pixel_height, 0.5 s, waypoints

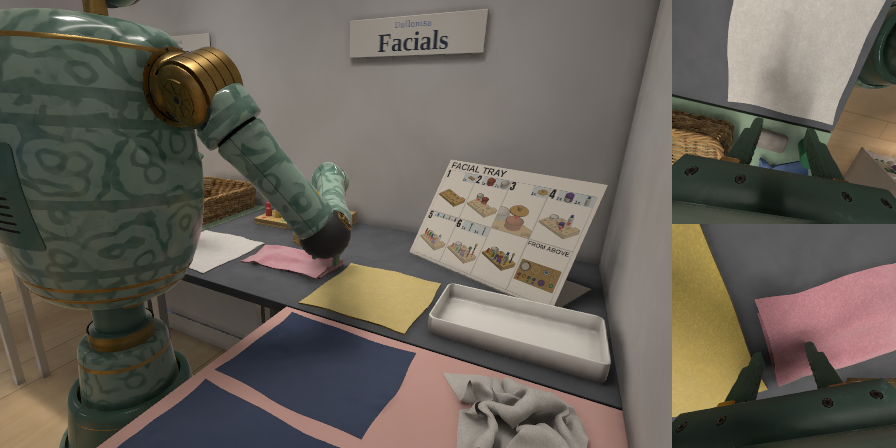R -24 411 975, -6 100 4, -85 -7 52, 54. L -472 303 1155, -1 100 1, -47 1 -88, 54. Base. Camera 448, 0 31 95, 100 -1 0

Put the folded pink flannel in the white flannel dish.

R324263019500500501500 L176199144 B500500500
